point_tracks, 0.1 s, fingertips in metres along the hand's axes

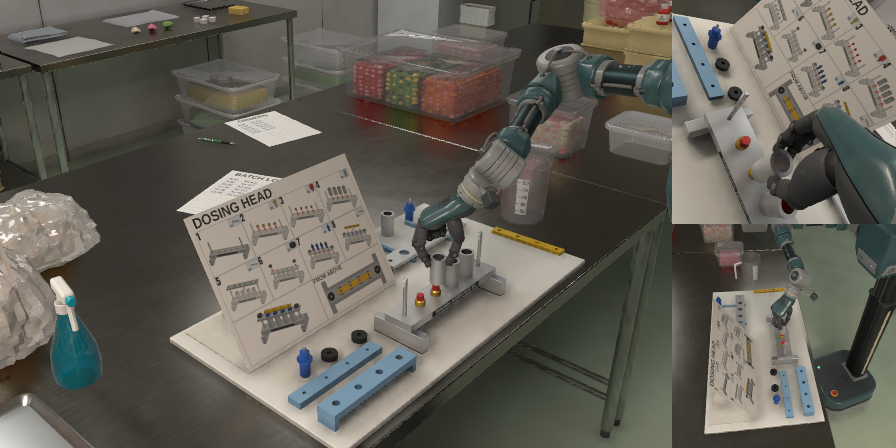R 198 68 1445, 2 89 45, -99 -5 14, 23, tips 15 26 124, 24 65 126, 6 63 125, -10 42 56, -22 42 51. Base. Camera 861, -1 -89 -45
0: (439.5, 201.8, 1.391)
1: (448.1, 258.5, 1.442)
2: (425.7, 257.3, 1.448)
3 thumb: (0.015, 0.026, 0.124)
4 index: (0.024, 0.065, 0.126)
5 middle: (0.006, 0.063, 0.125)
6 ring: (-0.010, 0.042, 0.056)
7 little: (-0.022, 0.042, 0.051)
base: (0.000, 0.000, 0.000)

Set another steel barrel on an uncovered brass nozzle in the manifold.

0: (439.0, 202.7, 1.393)
1: (443.9, 259.0, 1.445)
2: (429.1, 258.2, 1.449)
3 thumb: (0.017, 0.048, 0.117)
4 index: (0.022, 0.053, 0.122)
5 middle: (0.006, 0.054, 0.121)
6 ring: (-0.011, 0.042, 0.056)
